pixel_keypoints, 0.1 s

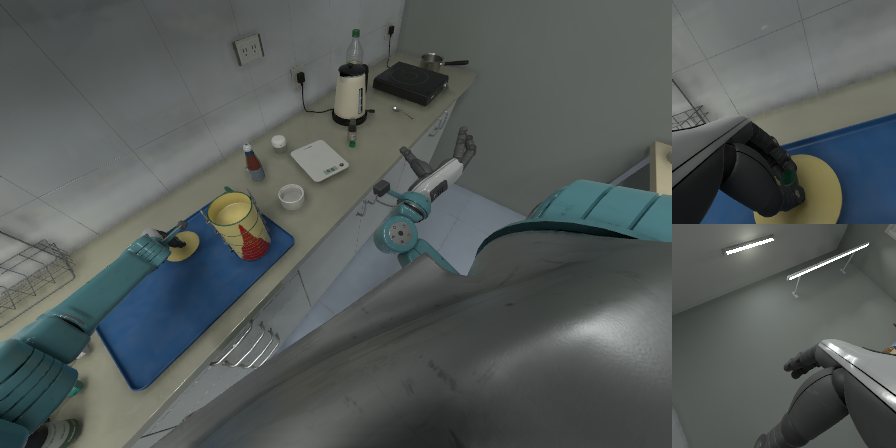R 204 -171 472, 2 -86 51, 92 -18 -35, 96, tips 15 -12 123, 21 106 124, 4 106 125. L -499 56 702, 5 20 98, 92 36 -13, 17, tips 15 -28 124, 21 -59 126, 4 -61 125. Base. Head -34 56. Camera 1497, 0 -56 -83

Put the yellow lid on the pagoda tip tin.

R608444500 L305514489343525493337522490t501489497i500505497m500503499 B500500500
